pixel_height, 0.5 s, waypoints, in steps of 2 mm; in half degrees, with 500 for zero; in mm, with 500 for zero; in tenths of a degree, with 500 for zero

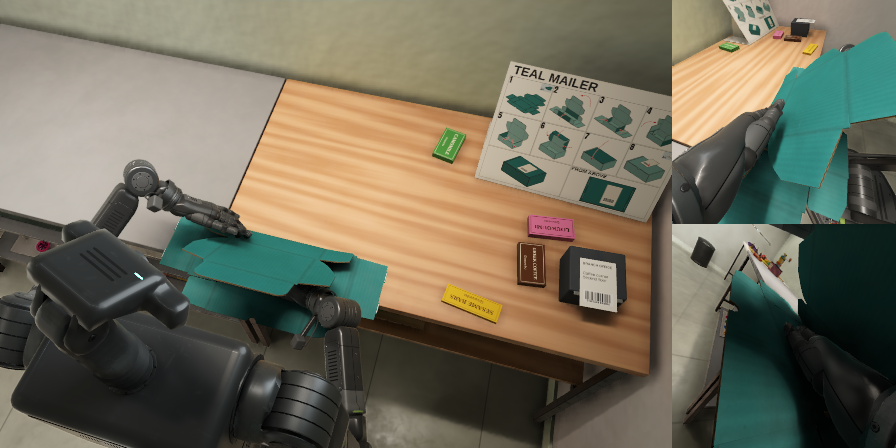R -165 1240 498, -26 92 29, -69 -39 61, 29, tips 55 104 74, 27 144 96, 4 154 101, -18 144 98, -40 123 85. L -327 1117 558, 10 82 -56, -94 -11 -33, 14, tips 56 -104 74, 25 -135 106, 4 -131 119, -13 -112 121, -40 -123 85. Base. Camera 1969, -3 88 48, 100 4 0

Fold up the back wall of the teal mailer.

R287293358494500495485t500501500i501489510m501487513r501495505l500500500 L215235438466477506500t501500500i500500500m500500500r503509503l500500500 B500500500
